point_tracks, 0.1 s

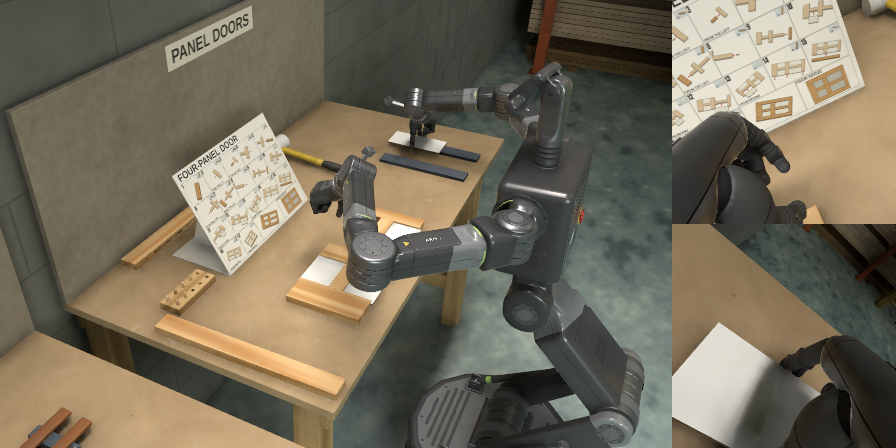R 290 -298 2341, 0 82 58, 44 -51 73, 92, tips 15 -7 124, 24 99 126, 6 101 125, -10 40 66, -21 39 59. L -13 -35 1755, 11 64 76, 89 27 -36, 17, tips 15 -24 124, 15 -69 125, 6 -43 74, -10 -41 66, -22 -39 59. Base. Camera 1100, 1 -82 -57
0: (419.0, 108.5, 2.272)
1: (410.8, 146.2, 2.300)
2: (421.8, 132.9, 2.382)
3: (0.015, -0.007, 0.124)
4: (0.024, 0.099, 0.126)
5: (0.006, 0.101, 0.125)
6: (-0.010, 0.040, 0.066)
7: (-0.021, 0.039, 0.059)
10: (324.5, 178.5, 1.664)
11: (336.1, 211.6, 1.749)
12: (323.9, 207.9, 1.762)
13: (0.015, -0.024, 0.124)
14: (0.015, -0.069, 0.125)
15: (0.006, -0.043, 0.074)
16: (-0.010, -0.041, 0.066)
17: (-0.022, -0.039, 0.059)
base: (0.000, 0.000, 0.000)

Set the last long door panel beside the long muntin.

0: (419.0, 108.5, 2.272)
1: (411.6, 145.3, 2.305)
2: (421.2, 133.7, 2.377)
3: (0.015, -0.001, 0.125)
4: (0.024, 0.097, 0.126)
5: (0.006, 0.095, 0.125)
10: (324.5, 178.6, 1.664)
11: (336.0, 211.6, 1.749)
12: (323.9, 207.9, 1.762)
17: (-0.021, -0.039, 0.059)
